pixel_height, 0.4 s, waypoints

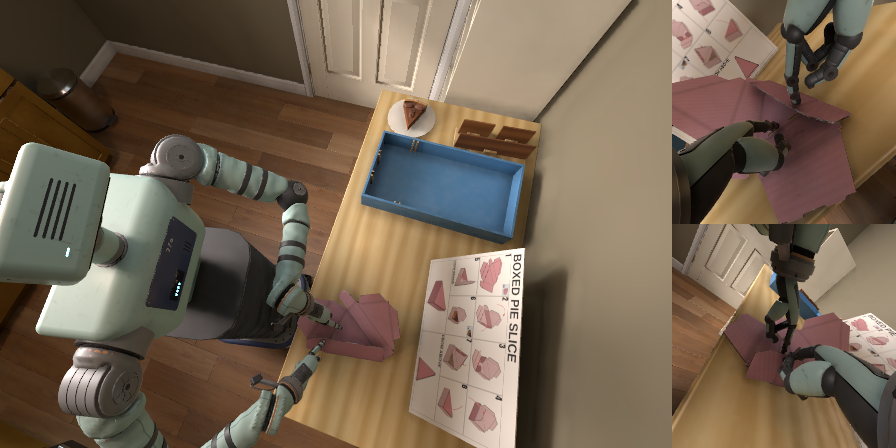R -123 938 -59, 10 99 10, 69 -14 71, 0, tips 28 66 79, 23 91 103, 5 34 54. L -113 961 60, -15 99 4, -94 -16 30, 0, tips 28 -65 80, 27 -109 93, 4 -34 54. Base. Camera 971, -6 94 34, 100 6 0

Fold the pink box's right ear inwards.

R307375027499515502500t500501500i502503499m500500501 L318315007501500502500t500500500i499506504m500500501 B500500500
